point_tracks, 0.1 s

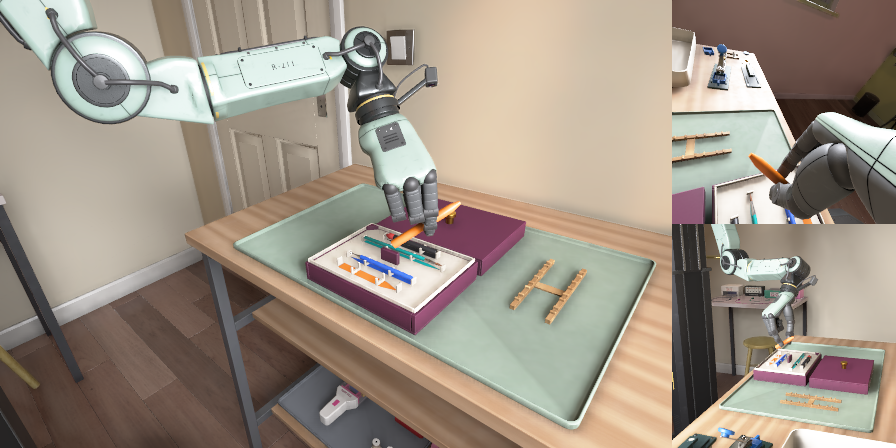R 135 -5 627, 30 80 52, 10 52 -85, 1, tips 20 42 148, 21 71 150, 8 53 78, -14 51 69. Camera 422, -7 -89 -45
0: (406.9, 149.5, 0.565)
1: (421.5, 216.3, 0.636)
2: (425.3, 223.2, 0.618)
3: (0.020, 0.042, 0.148)
4: (0.021, 0.071, 0.150)
5: (0.008, 0.053, 0.078)
6: (-0.014, 0.051, 0.069)

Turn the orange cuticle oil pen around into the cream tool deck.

0: (397.3, 154.4, 0.563)
1: (409.1, 219.6, 0.638)
2: (409.5, 227.4, 0.623)
3: (0.020, 0.048, 0.147)
4: (0.022, 0.064, 0.148)
